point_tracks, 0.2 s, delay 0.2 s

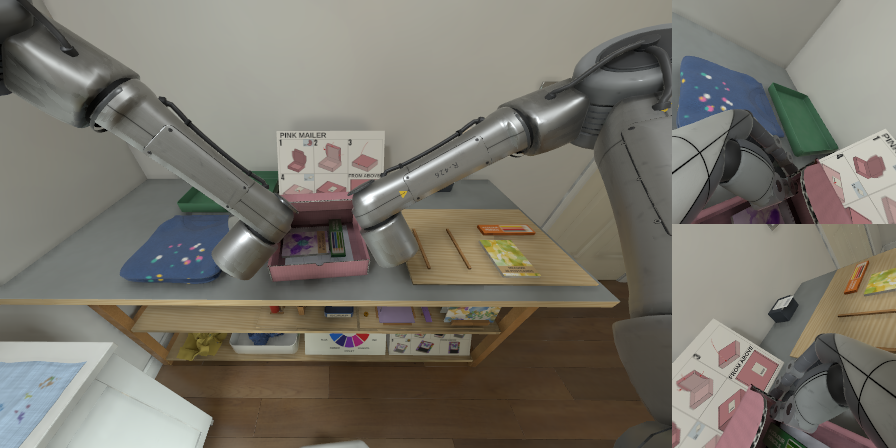R 78 -44 601, -52 -22 82, 85 -9 51, 2, tips 17 40 135, 25 57 136, 6 59 136, -11 57 132. L -178 -28 582, 35 -29 89, 93 -3 -37, 2, tips 17 -40 135, 25 -57 135, 7 -58 135, -11 -55 131. Base. Head -5 39. Camera 537, 0 -77 -63
0: (397.9, 215.6, 0.502)
1: (361.0, 206.9, 0.596)
2: (367.4, 206.5, 0.607)
3: (0.017, 0.040, 0.135)
4: (0.025, 0.057, 0.136)
5: (0.006, 0.059, 0.136)
6: (-0.011, 0.057, 0.132)
10: (230.8, 225.9, 0.476)
11: (269.7, 211.8, 0.578)
12: (262.8, 212.2, 0.587)
13: (0.017, -0.040, 0.135)
14: (0.025, -0.057, 0.135)
15: (0.007, -0.058, 0.135)
16: (-0.011, -0.055, 0.131)
base: (0.000, 0.000, 0.000)
head: (-0.081, 0.683)

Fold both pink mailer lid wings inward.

0: (401.3, 246.0, 0.521)
1: (362.9, 229.2, 0.604)
2: (368.3, 226.8, 0.614)
3: (0.018, 0.057, 0.129)
4: (0.023, 0.049, 0.132)
5: (0.007, 0.054, 0.134)
6: (-0.012, 0.054, 0.131)
10: (231.2, 256.8, 0.492)
11: (270.8, 233.7, 0.585)
12: (264.7, 231.9, 0.593)
13: (0.017, -0.054, 0.130)
14: (0.023, -0.051, 0.133)
15: (0.006, -0.054, 0.134)
16: (-0.012, -0.051, 0.130)
